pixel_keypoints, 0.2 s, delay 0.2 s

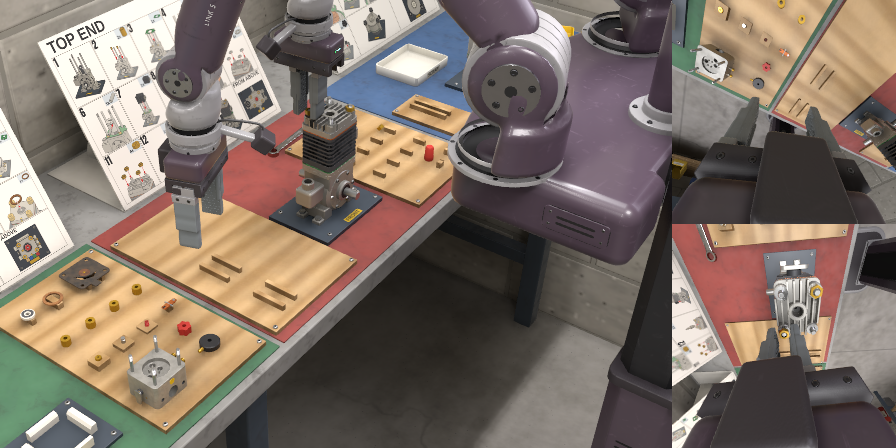R -42 -181 1432, -2 80 60, 88 30 -38, 19. L -179 -4 1239, -2 80 60, 26 -57 78, 68. Base. Camera 1771, 2 -80 -59

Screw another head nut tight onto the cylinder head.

R473215502461326492484319511 L359380500 B500500500
